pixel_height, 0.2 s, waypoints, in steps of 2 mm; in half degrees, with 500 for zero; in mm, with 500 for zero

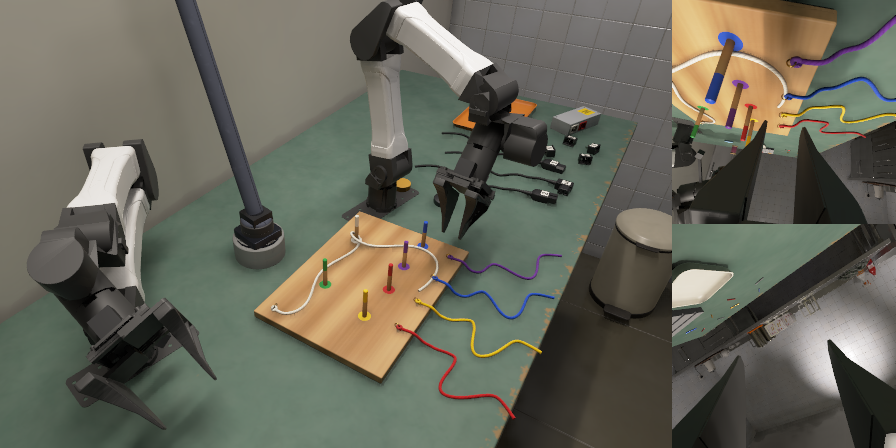R -183 533 364, 72 33 -61, 69 -34 64, 75. L 213 563 731, -40 76 -51, 79 1 -61, 30. Camera 1506, 0 60 80, 100 0 0

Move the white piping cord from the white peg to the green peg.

L449236465496511492500
